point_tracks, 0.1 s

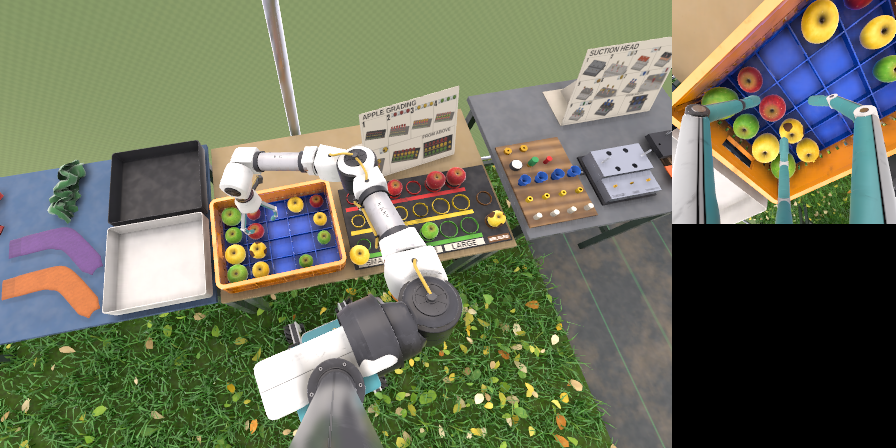R -283 -16 1194, 0 36 93, 59 75 -29, 83, tips 0 -48 199, 41 24 200, -41 24 199. Base. Camera 1253, 0 -36 -93
0: (250.1, 205.1, 1.082)
1: (251.0, 208.3, 1.209)
2: (265.4, 229.2, 1.179)
3: (0.000, -0.048, 0.199)
4: (0.041, 0.024, 0.200)
5: (-0.041, 0.024, 0.199)
base: (0.000, 0.000, 0.000)

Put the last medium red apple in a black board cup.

0: (240.5, 208.4, 1.082)
1: (242.2, 211.0, 1.209)
2: (256.5, 232.1, 1.179)
4: (0.041, 0.024, 0.199)
5: (-0.042, 0.024, 0.199)
